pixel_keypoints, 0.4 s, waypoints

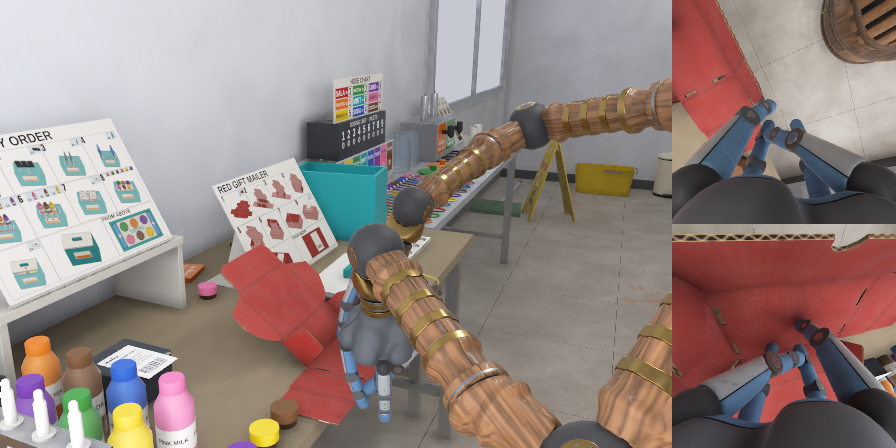R 52 225 1301, -37 92 14, -85 -28 -44, 0, tips 0 29 159, 31 5 189, -1 37 189, -31 3 190. L 83 283 1047, 9 87 49, 100 -6 -7, 0, tips 0 -29 159, 23 -7 187, -1 -37 190, -32 -3 190. Base. Camera 1377, 0 -96 -29

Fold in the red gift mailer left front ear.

R545591503529671503521668503t500501500i505493501m500495499r498488500 L524636527534718525522719525t500498498i508502502m500503499r500500500 B500500501
